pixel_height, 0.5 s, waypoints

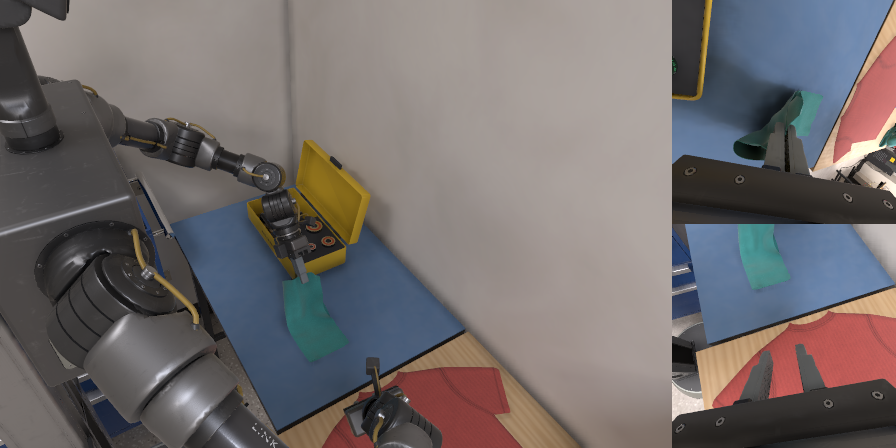R 90 917 518, -9 79 61, 92 -17 36, 30. L -61 965 904, 31 85 -43, 50 -53 -68, 2. Base. Camera 1072, 2 65 76, 100 -3 0

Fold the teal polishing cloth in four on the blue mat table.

R366402156 L300277098494500495498 B500500500
